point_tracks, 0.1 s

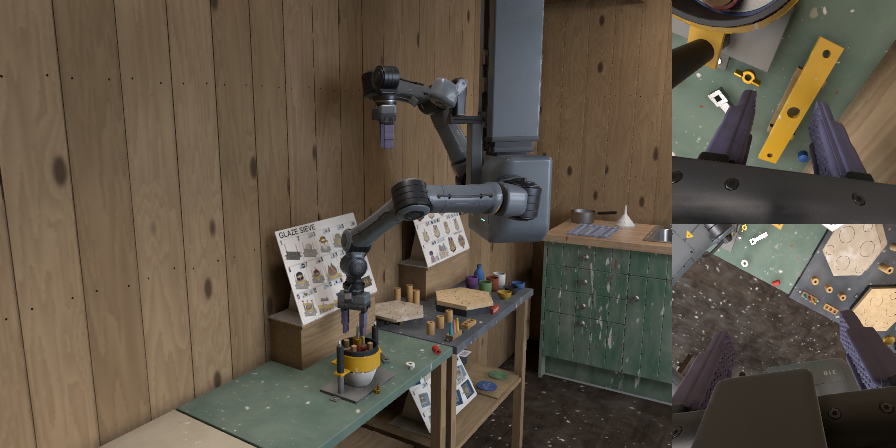R 162 -256 1800, 2 98 18, -4 -18 98, 94. L 58 334 1777, 2 98 18, -92 -5 40, 48. Base. Camera 774, -2 -98 -18
0: (385.4, 105.0, 1.778)
1: (388.0, 144.0, 1.744)
2: (383.3, 142.5, 1.856)
10: (352.9, 292.1, 1.756)
11: (343.6, 327.2, 1.790)
12: (363.4, 330.0, 1.764)
base: (0.000, 0.000, 0.000)

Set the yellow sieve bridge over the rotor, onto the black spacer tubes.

0: (385.4, 104.9, 1.778)
1: (388.0, 143.9, 1.744)
2: (383.3, 142.4, 1.856)
10: (352.0, 299.8, 1.795)
11: (343.6, 333.4, 1.835)
12: (361.7, 337.3, 1.800)
